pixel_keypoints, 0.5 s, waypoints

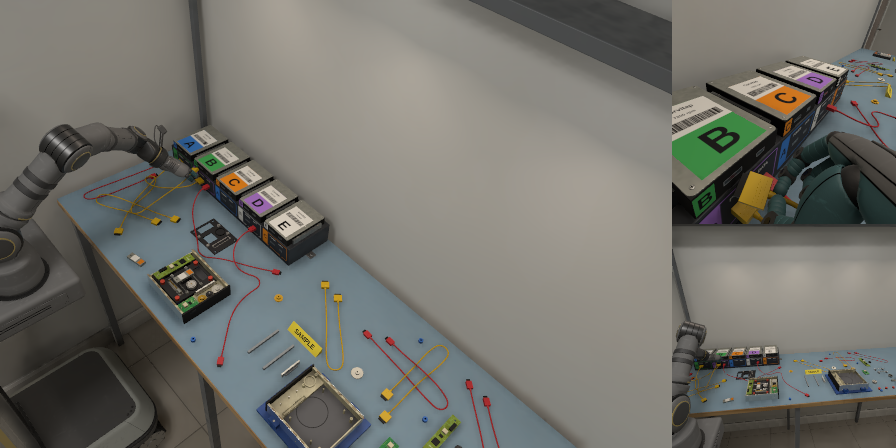R -453 -151 1656, 18 24 95, 81 52 -28, 0, tips 16 31 91, 18 43 92, 5 38 54. Base. Camera 1203, 10 -69 -72

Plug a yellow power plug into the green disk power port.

R346415500352423502359432504t500505498i500495497m500500500 B500500500
